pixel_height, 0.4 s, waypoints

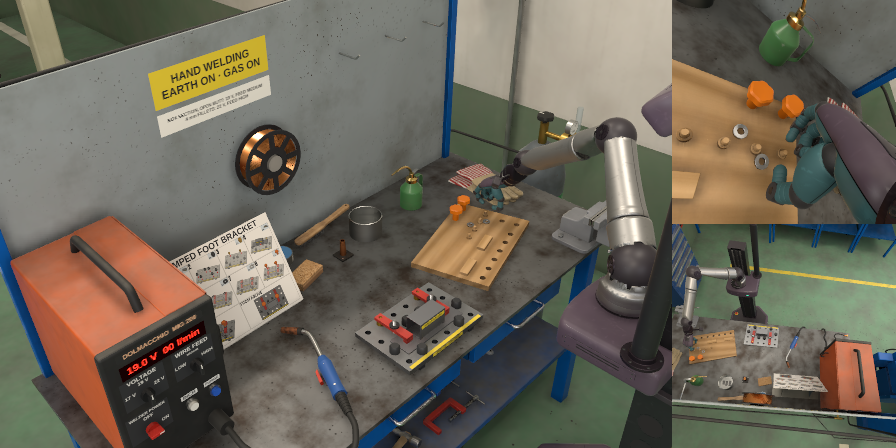R 441 1257 1888, 0 100 -1, -64 1 77, 19, tips 17 23 106, 17 71 108, 6 43 74, -10 40 66, -21 39 60. Base. Camera 1332, -3 57 82, 100 5 0

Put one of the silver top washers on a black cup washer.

R486222014501500500501t500500500i500500500m500500499r500500500l500500500
